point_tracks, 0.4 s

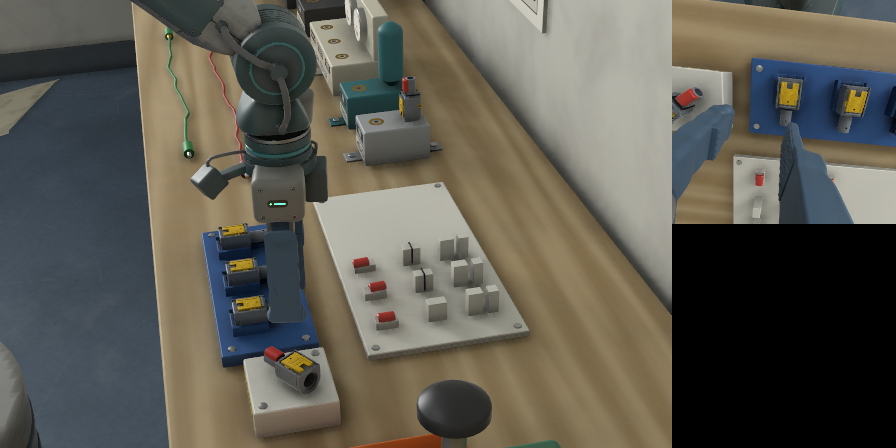R -48 58 1116, 4 86 51, 0 -51 86, 54. Base. Camera 681, -5 -86 -51
0: (279.9, 176.6, 1.055)
1: (286.8, 300.0, 1.084)
2: (289.5, 260.3, 1.147)
base: (0.000, 0.000, 0.000)

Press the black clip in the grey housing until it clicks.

0: (281.6, 178.5, 1.055)
1: (294.5, 301.4, 1.085)
2: (285.1, 262.6, 1.148)
